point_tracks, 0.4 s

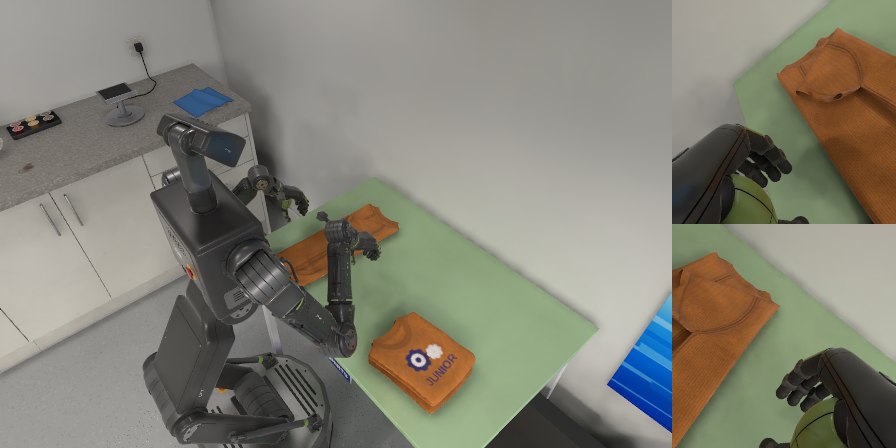R 77 106 1501, -1 72 70, 77 -44 46, 41, tips 15 19 124, 21 74 125, 4 75 125, -13 75 122, -27 75 109. L -142 -32 1658, 5 77 63, -82 39 -41, 43, tips 15 -17 125, 21 -75 125, 4 -75 125, -13 -76 122, -27 -78 109. Base. Camera 1986, -4 -73 -68
0: (360.7, 229.8, 1.417)
1: (351.8, 260.7, 1.487)
2: (365.9, 251.8, 1.515)
3: (0.015, 0.019, 0.124)
4: (0.021, 0.074, 0.125)
5: (0.004, 0.075, 0.125)
6: (-0.013, 0.075, 0.122)
7: (-0.027, 0.075, 0.109)
10: (291.3, 186.3, 1.582)
11: (287.1, 217.5, 1.645)
12: (302.5, 210.7, 1.672)
13: (0.015, -0.017, 0.125)
14: (0.021, -0.075, 0.125)
15: (0.004, -0.075, 0.125)
16: (-0.013, -0.076, 0.122)
17: (-0.027, -0.078, 0.109)
base: (0.000, 0.000, 0.000)

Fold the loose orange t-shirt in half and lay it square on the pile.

0: (370.6, 220.1, 1.447)
1: (361.7, 248.2, 1.525)
2: (372.7, 240.2, 1.549)
3: (0.015, 0.029, 0.123)
4: (0.021, 0.069, 0.125)
5: (0.004, 0.068, 0.125)
6: (-0.013, 0.071, 0.122)
7: (-0.027, 0.073, 0.109)
10: (308.3, 180.3, 1.605)
11: (307.5, 211.4, 1.668)
12: (319.3, 206.2, 1.685)
13: (0.015, -0.028, 0.123)
14: (0.021, -0.069, 0.124)
15: (0.004, -0.069, 0.124)
16: (-0.013, -0.071, 0.122)
17: (-0.028, -0.073, 0.109)
